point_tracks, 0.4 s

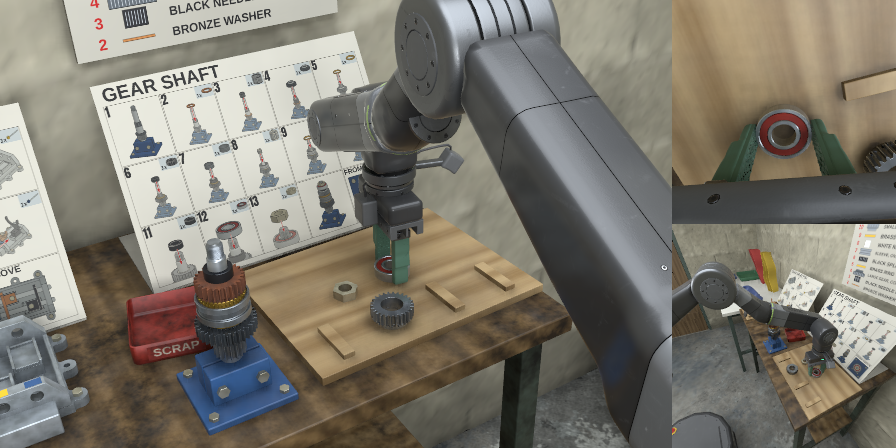R 77 55 1078, 6 87 50, 34 45 -82, 49. Camera 614, -6 -87 -50
0: (388.4, 185.8, 1.018)
1: (380.5, 250.9, 1.106)
2: (400.4, 275.4, 1.050)

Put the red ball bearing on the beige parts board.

0: (388.4, 186.5, 1.019)
1: (378.8, 249.2, 1.112)
2: (402.4, 278.5, 1.045)
